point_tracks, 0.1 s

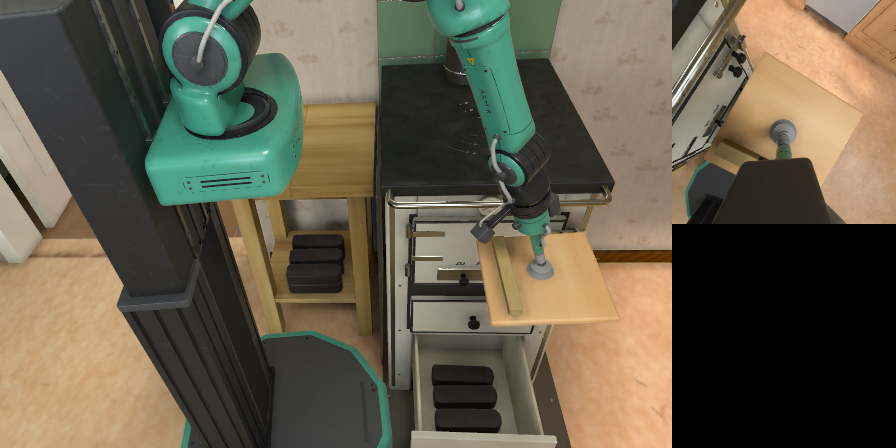R 368 84 889, 40 66 64, 48 45 -75, 0. Camera 1493, -8 -73 -68
0: (532.5, 226.5, 0.811)
1: (537.7, 267.5, 0.896)
2: (546.6, 273.4, 0.881)

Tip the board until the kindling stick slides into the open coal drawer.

0: (532.2, 226.7, 0.812)
1: (537.9, 267.6, 0.897)
2: (546.8, 273.4, 0.882)
